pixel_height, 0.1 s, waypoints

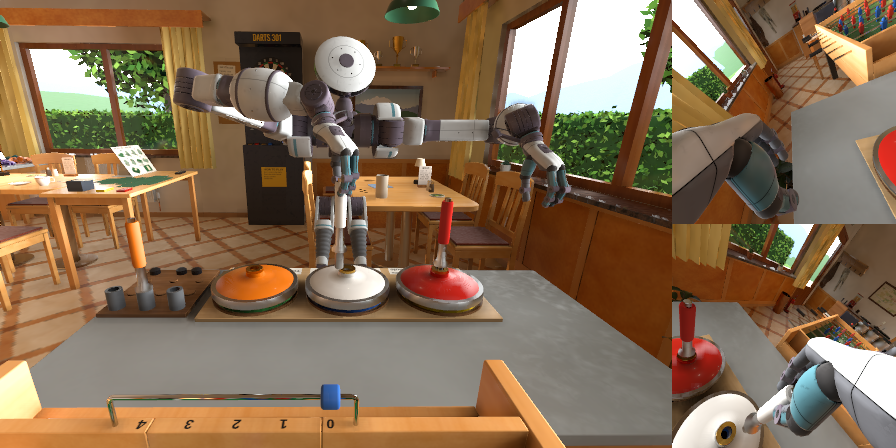R 18 157 844, 0 100 0, 44 0 -90, 22, tips 21 35 153, 30 78 155, 6 79 155. L 607 203 944, 1 100 1, -35 -1 94, 50, tips 22 -23 153, 30 -93 154, 6 -93 154. Base. Camera 505, 0 29 96, 100 -1 0

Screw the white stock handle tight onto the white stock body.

R348187341500500499486t503525492i499483494m500491496 L536197302500500500499t500500500i500500500m500500500 B501500500
